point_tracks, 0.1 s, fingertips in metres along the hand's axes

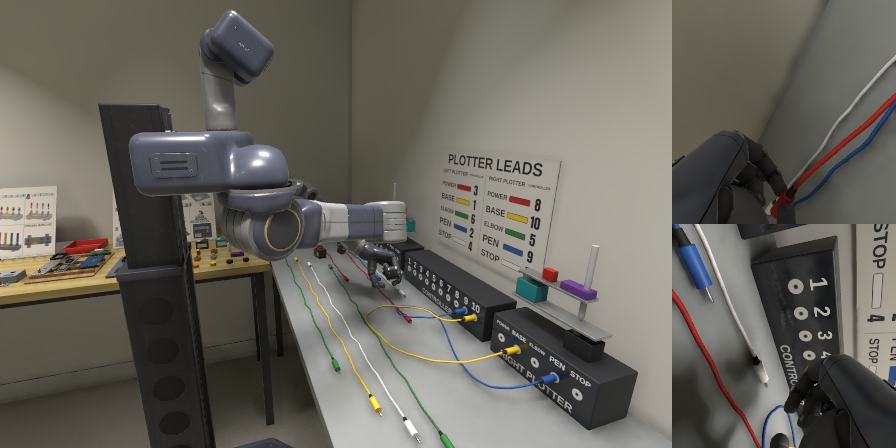R 156 185 986, 23 89 -39, 95 -12 28, 10, tips 18 29 107, 17 65 108, 6 43 74, -10 40 66, -21 39 59. L -34 10 1568, -15 71 69, -93 14 -34, 1, tips 18 -35 106, 18 -57 108, 6 -45 63, -10 -42 56, -22 -42 51. Base. Camera 486, -1 -96 -27
0: (377.3, 248.7, 1.033)
1: (384.1, 287.7, 0.982)
2: (393.5, 285.9, 0.991)
3 thumb: (0.018, 0.029, 0.107)
4 index: (0.017, 0.065, 0.108)
5 middle: (0.006, 0.043, 0.074)
6 ring: (-0.010, 0.040, 0.066)
7 little: (-0.021, 0.039, 0.059)
10: (331.2, 206.0, 1.486)
11: (325.5, 225.6, 1.565)
12: (329.8, 224.9, 1.572)
13 thumb: (0.018, -0.035, 0.106)
14 index: (0.018, -0.057, 0.108)
15 middle: (0.006, -0.045, 0.063)
16 ring: (-0.010, -0.042, 0.056)
17 little: (-0.022, -0.042, 0.051)
base: (0.000, 0.000, 0.000)

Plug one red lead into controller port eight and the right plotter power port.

0: (377.3, 248.7, 1.033)
1: (384.1, 287.7, 0.982)
2: (393.4, 285.9, 0.991)
4 index: (0.018, 0.065, 0.108)
5 middle: (0.006, 0.043, 0.075)
6 ring: (-0.010, 0.040, 0.067)
7 little: (-0.021, 0.040, 0.058)
10: (329.3, 204.6, 1.516)
11: (323.8, 223.9, 1.595)
12: (327.9, 223.3, 1.602)
13 thumb: (0.019, -0.046, 0.100)
14 index: (0.021, -0.045, 0.101)
16 ring: (-0.011, -0.042, 0.056)
17 little: (-0.021, -0.041, 0.051)
